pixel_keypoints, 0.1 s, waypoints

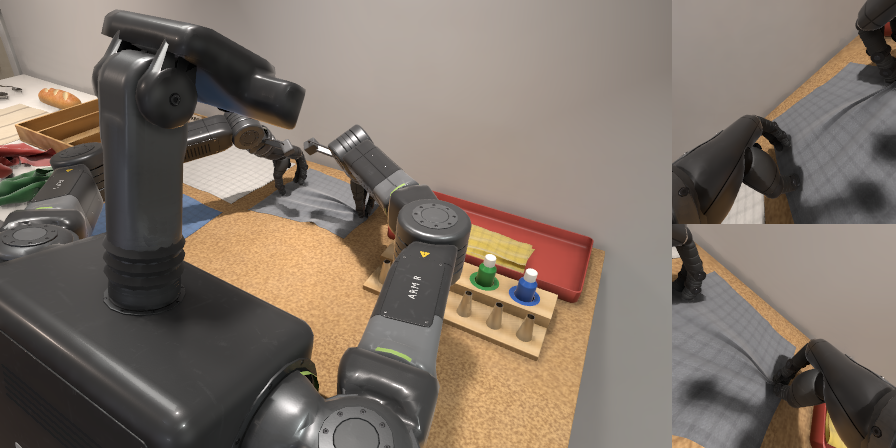R 62 -33 1055, -3 82 57, 48 -49 73, 0, tips 15 37 125, 23 49 125, 7 53 126, -10 43 56, -22 42 51. L -110 -97 1137, 3 78 63, -60 52 -61, 43, tips 15 -16 125, 24 -73 125, 6 -74 125, -9 -40 66, -21 -39 60. Base. Camera 1380, 3 -83 -56

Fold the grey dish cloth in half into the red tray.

R529408501524481501528475501t502519493i498492497m499492496r499500499l501499500 L450376505449447509462433502t500495499i499500500m500500500r500500499l500500500 B500500500
